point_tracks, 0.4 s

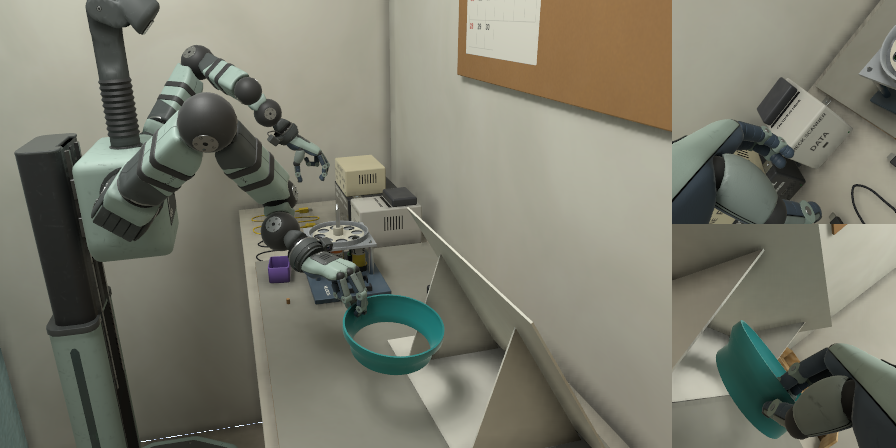R 37 144 985, 40 92 -3, 59 -28 -75, 0, tips 13 34 103, 19 42 105, 6 42 103, -9 36 47. L -66 -124 1561, 5 93 36, -98 11 -15, 45, tips 12 -10 105, 20 -68 105, 6 -68 105, -9 -34 55. Base. Camera 620, -5 -94 -35
0: (328.6, 243.0, 0.988)
1: (353.5, 310.2, 0.992)
2: (360.9, 308.1, 0.977)
3: (0.013, 0.034, 0.103)
4: (0.019, 0.042, 0.105)
5: (0.006, 0.042, 0.103)
6: (-0.009, 0.036, 0.047)
10: (306.9, 131.3, 1.519)
11: (297.9, 177.4, 1.557)
12: (322.2, 174.9, 1.566)
13: (0.012, -0.010, 0.105)
14: (0.020, -0.068, 0.105)
15: (0.006, -0.068, 0.105)
16: (-0.009, -0.034, 0.055)
base: (0.000, 0.000, 0.000)

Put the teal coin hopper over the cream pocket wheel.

0: (314.4, 217.6, 1.047)
1: (337.4, 281.4, 1.049)
2: (343.8, 279.1, 1.034)
3: (0.017, 0.062, 0.086)
4: (0.016, 0.027, 0.097)
5: (0.003, 0.029, 0.094)
10: (306.8, 131.3, 1.519)
11: (297.8, 177.4, 1.557)
12: (322.1, 174.9, 1.567)
13: (0.012, -0.011, 0.105)
